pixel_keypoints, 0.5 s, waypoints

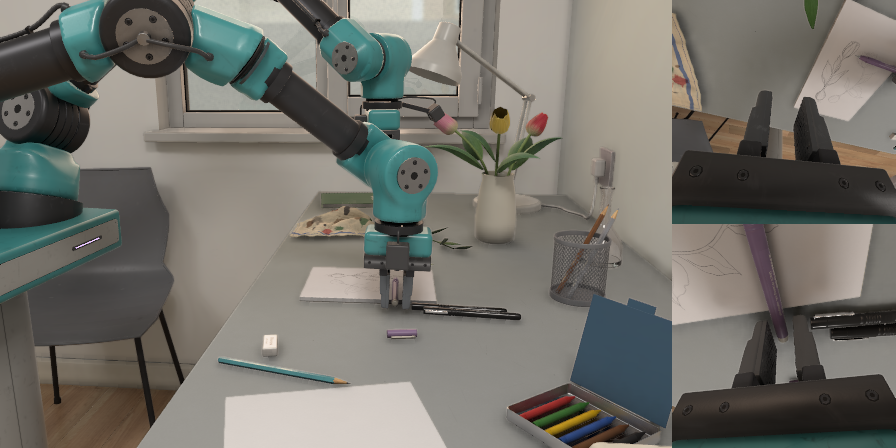R 88 108 918, -2 97 25, 99 4 -10, 20. L 82 -102 1110, 1 97 24, 3 24 -97, 24. Camera 353, -1 -97 -25

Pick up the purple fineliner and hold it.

R561502504
